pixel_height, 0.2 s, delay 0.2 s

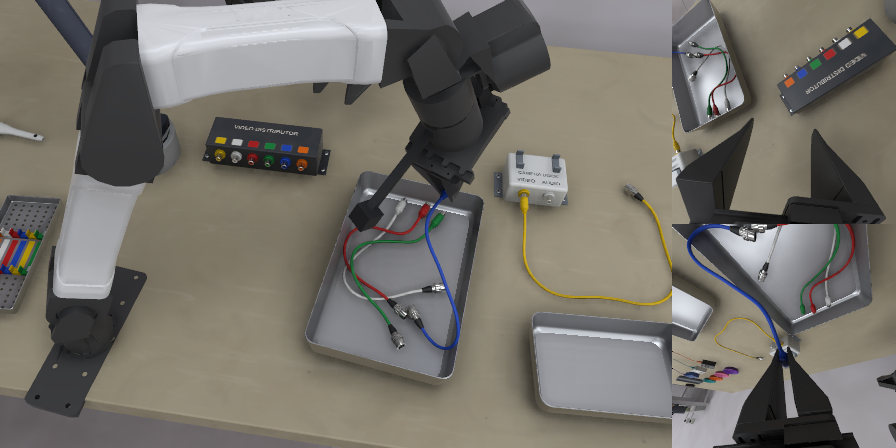R 135 538 433, 36 89 27, -75 11 65, 10. L 0 591 665, -12 84 -53, -59 37 72, 75. Camera 693, 1 81 58, 100 -1 0

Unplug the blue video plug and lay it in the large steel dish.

R448207071500496513490 L332090102
